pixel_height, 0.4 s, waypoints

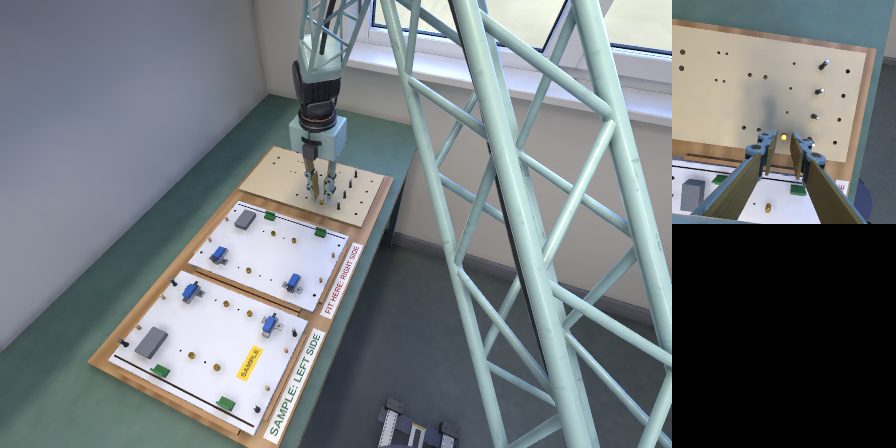R -43 675 666, 0 100 0, 93 0 -38, 26. Camera 750, 0 78 63, 100 0 0

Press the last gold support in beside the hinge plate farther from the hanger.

R320193070501500500500
